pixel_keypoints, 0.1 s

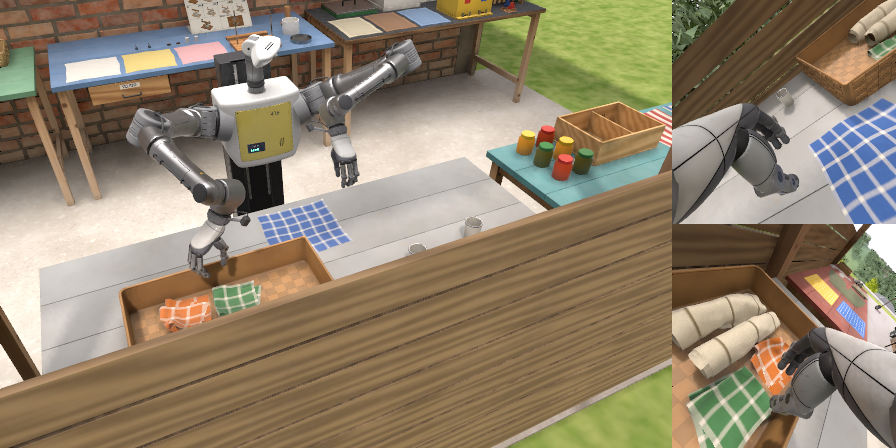R -349 125 1500, 10 73 68, -78 48 -40, 41, tips 14 22 134, 25 80 136, 6 80 135, -11 80 131. L 19 -157 1791, 0 78 63, -42 -57 70, 49, tips 13 -18 134, 25 -84 136, 7 -84 135, -11 -84 131. Base. Camera 1188, 0 -78 -62

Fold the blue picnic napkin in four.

R378502517397536520378556514t499495500i500504500m500504500r500504500 L503387503t500500500i500500500m500501500r500500500 B500500500
